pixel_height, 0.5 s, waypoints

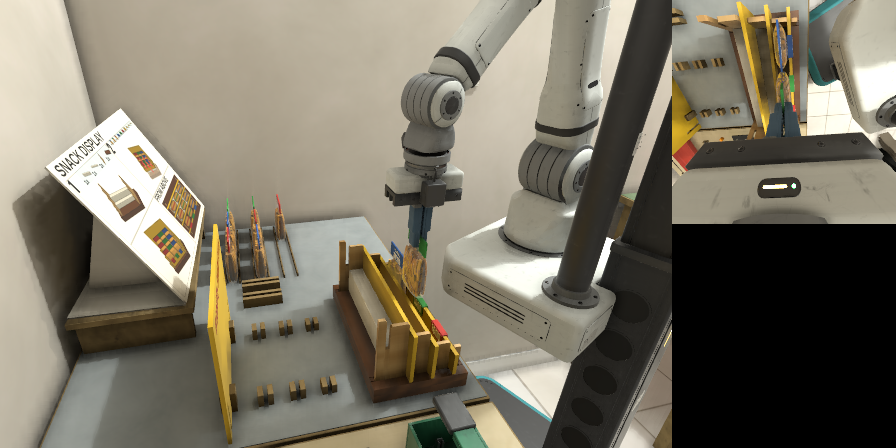R 137 332 607, 0 100 0, 97 0 23, 2. Base. Camera 537, 0 45 89, 100 0 0

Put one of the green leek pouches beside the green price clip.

R416250181500500500498 B501500500
